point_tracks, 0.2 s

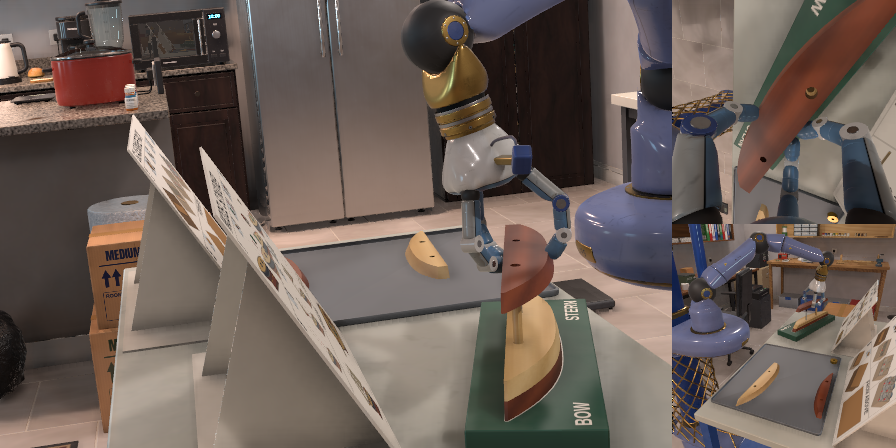R 192 39 1114, 35 92 16, -92 31 24, 38, tips 0 -39 142, 11 18 136, -11 18 136. Base. Camera 441, -9 -97 -22
0: (478.4, 154.6, 1.094)
1: (541.7, 251.5, 1.107)
2: (489.7, 267.7, 1.121)
3: (0.000, -0.039, 0.142)
4: (0.011, 0.018, 0.136)
5: (-0.011, 0.018, 0.136)
base: (0.000, 0.000, 0.000)

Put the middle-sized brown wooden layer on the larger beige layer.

0: (477.2, 156.7, 1.097)
1: (534.5, 255.0, 1.111)
2: (496.1, 267.4, 1.121)
3: (0.000, -0.015, 0.132)
4: (0.007, 0.004, 0.131)
5: (-0.007, 0.004, 0.131)
